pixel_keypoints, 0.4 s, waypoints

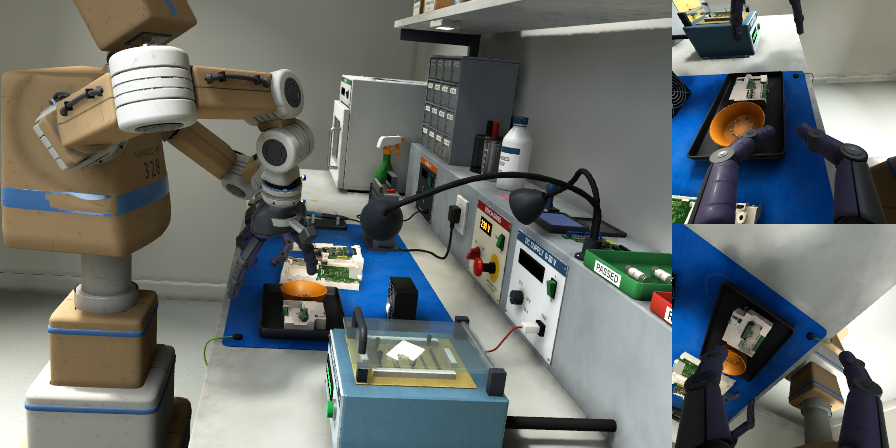R -101 89 1055, -12 86 49, -81 21 -56, 126, tips 0 -74 146, 0 74 147. L -140 69 1276, 3 73 -68, -99 -6 -10, 24, tips 0 23 145, 0 -18 146. Camera 469, 8 -96 -25

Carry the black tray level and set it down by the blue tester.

R464502564498583545417585598 L431485500416550500441552500t500499501i500497501
